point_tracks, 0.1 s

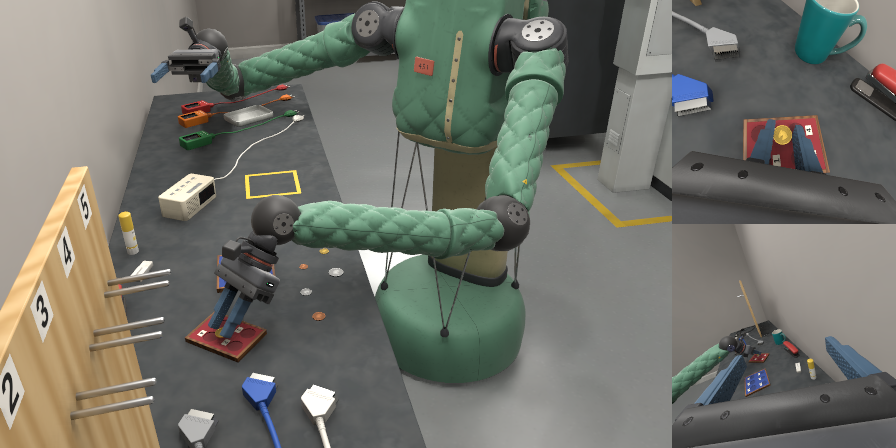R -357 -336 1441, -17 56 -81, -98 -4 18, 110. L -199 178 1100, -46 89 -3, -70 -34 63, 25. Camera 739, -3 -86 -50
0: (197.3, 57.6, 1.538)
1: (205.8, 75.8, 1.429)
2: (152.5, 76.1, 1.453)
10: (252.3, 263.9, 1.103)
11: (213.3, 319.6, 1.114)
12: (228.5, 331.0, 1.086)

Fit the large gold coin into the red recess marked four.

0: (197.2, 57.6, 1.538)
1: (205.6, 75.9, 1.429)
2: (152.3, 76.0, 1.453)
10: (241.9, 263.8, 1.111)
11: (203.9, 319.6, 1.120)
12: (217.3, 329.9, 1.094)
